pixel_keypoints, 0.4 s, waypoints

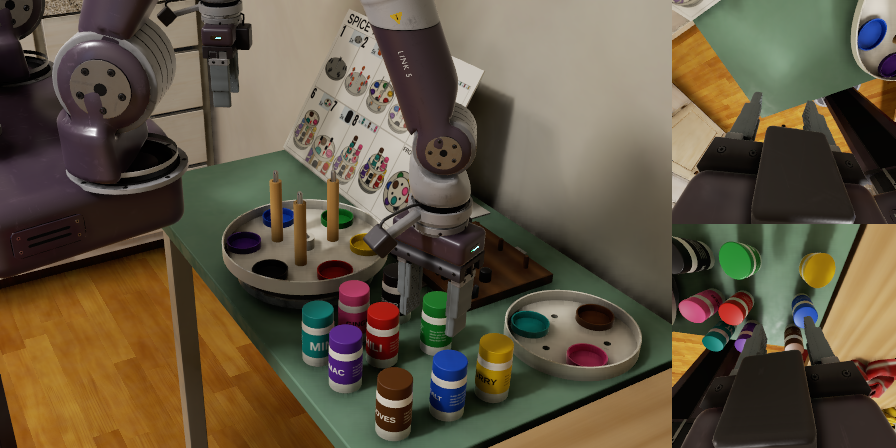R 113 103 1009, 0 86 51, 76 33 -56, 55. L -184 -221 1440, 0 87 49, -8 48 -87, 60. Base. Camera 704, 0 -88 -48

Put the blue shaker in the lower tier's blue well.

R621539486587653484640692483 L386197500 B500500500
